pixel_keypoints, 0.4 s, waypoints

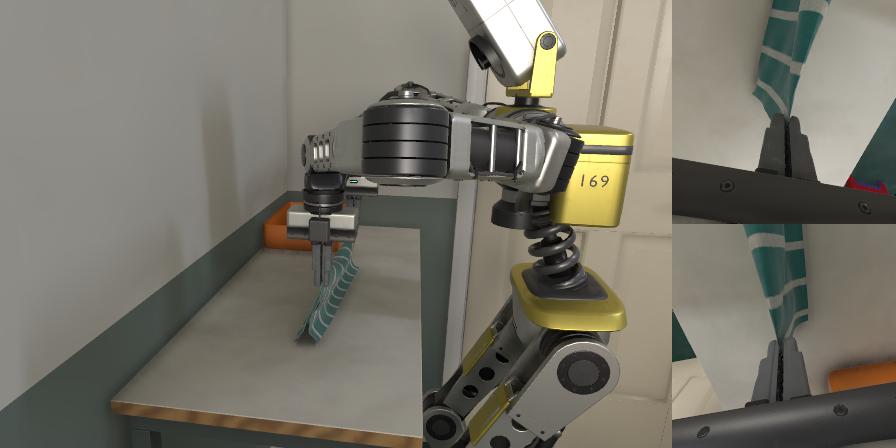R 42 0 1177, -2 96 26, -99 -5 12, 2. L -24 92 833, -2 96 27, 99 6 -12, 2. Base. Camera 1227, 2 -96 -26

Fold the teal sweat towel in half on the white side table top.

R548405486552482486540481486 L529451480532558480521557480 B500500500
